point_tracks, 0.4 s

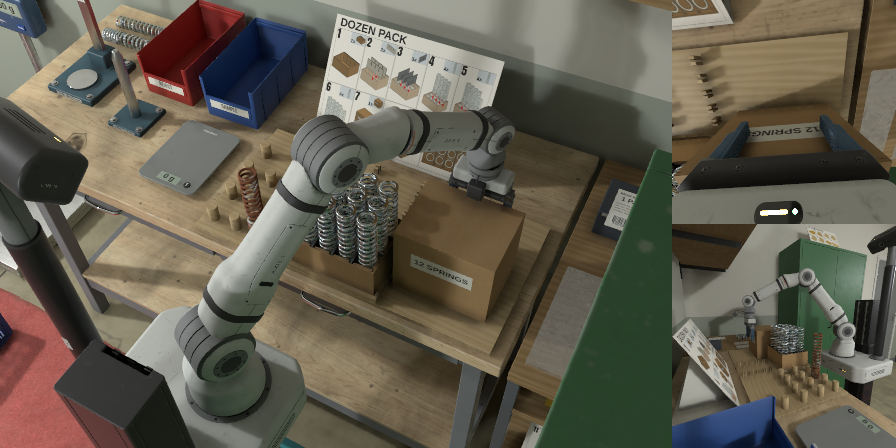R 294 -28 1528, 5 64 77, 87 35 -35, 101. Base. Camera 1300, -5 -64 -77
0: (483.3, 168.7, 1.436)
1: (450.1, 199.3, 1.549)
2: (505.0, 219.4, 1.507)
base: (0.000, 0.000, 0.000)

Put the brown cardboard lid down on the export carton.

0: (485.4, 176.9, 1.423)
1: (452.4, 205.9, 1.538)
2: (506.4, 228.8, 1.492)
